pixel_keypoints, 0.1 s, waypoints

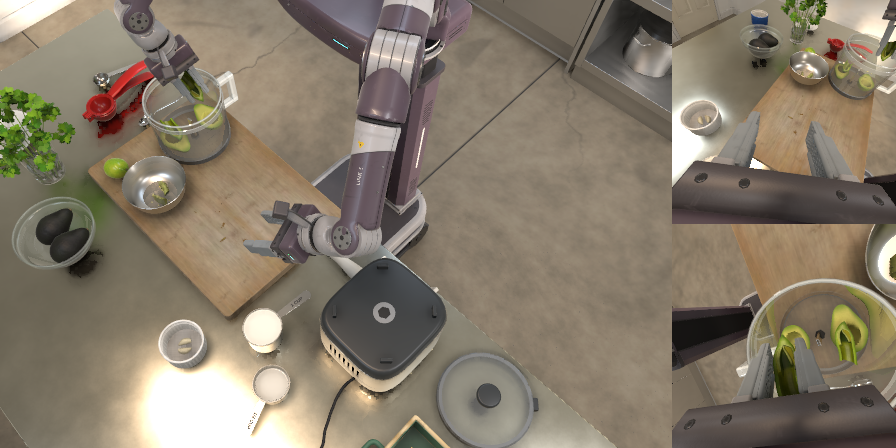R -309 -294 1318, 34 49 81, -80 60 -3, 27. L -137 14 1091, -75 -2 66, 41 -79 45, 57. Base. Camera 1189, -1 -49 -87

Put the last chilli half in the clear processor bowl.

R340277549376322545362338545 L472513500 B500500500
